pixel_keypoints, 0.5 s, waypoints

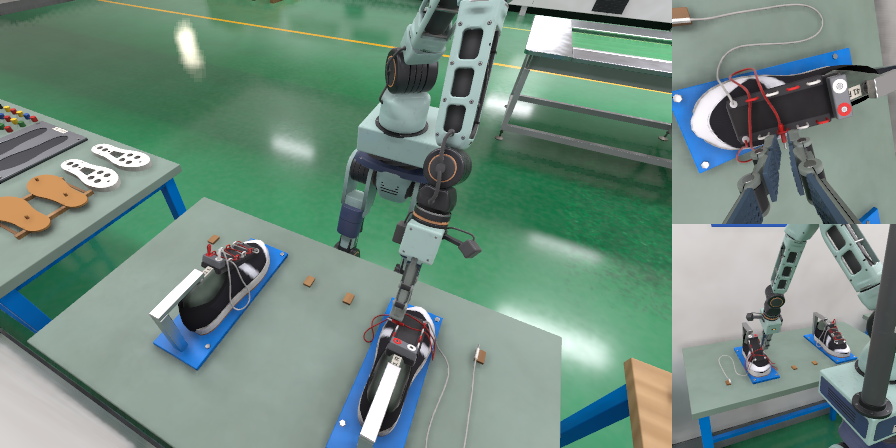R 125 162 645, -22 91 34, -40 24 -89, 12. Base. Camera 698, 2 -71 -71

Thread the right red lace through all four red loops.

R571552517555626515552637516
